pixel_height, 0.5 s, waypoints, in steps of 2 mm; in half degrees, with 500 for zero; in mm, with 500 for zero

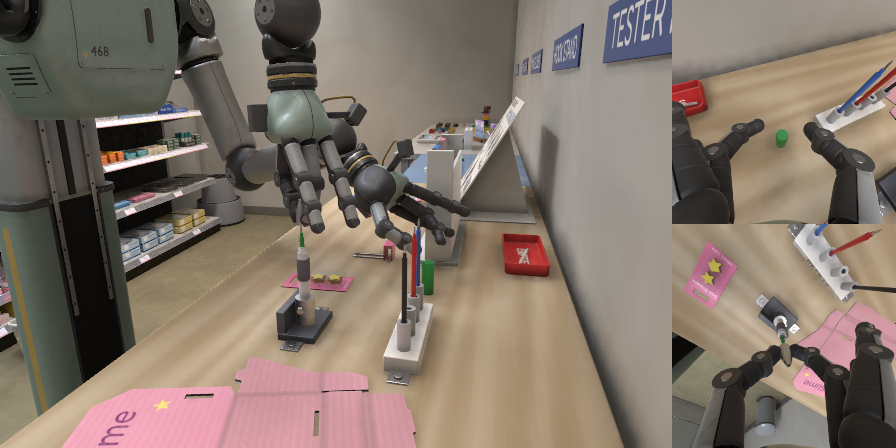R -48 152 596, 2 100 -8, 51 -8 -86, 6, tips 0 -11 143, 23 85 143, 0 13 147, -23 87 141. L 128 230 702, 57 59 -56, -70 0 -71, 45, tips 0 32 145, 23 -103 129, 0 -31 147, -23 -100 132. Camera 1134, -1 27 96, 100 3 0

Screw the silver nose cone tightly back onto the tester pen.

R300232477492500498494t500518491i500500500m500468481r500500500 L424240452500500500501t500499500i500500501m500499500r500497497
